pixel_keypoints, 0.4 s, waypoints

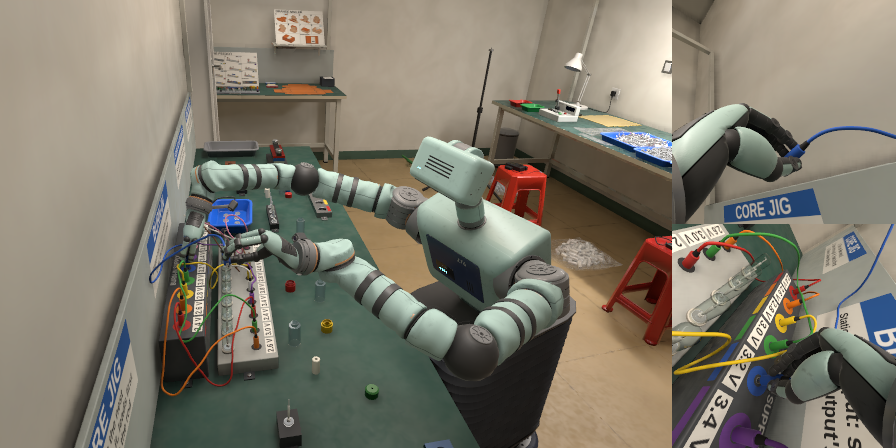R -367 81 1133, -34 84 43, 0 45 -89, 3, tips 12 31 104, 20 45 105, 4 49 105. L -182 55 780, -95 30 -9, 11 60 79, 7, tips 12 -29 104, 20 -48 105, 5 -49 105. Base. Camera 747, 5 -89 -45

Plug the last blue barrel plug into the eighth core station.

R367492497354547497352553503t500514495i499497499m500491496 L460515499395551496391543502t502484494i498510496m500508496 B500500500
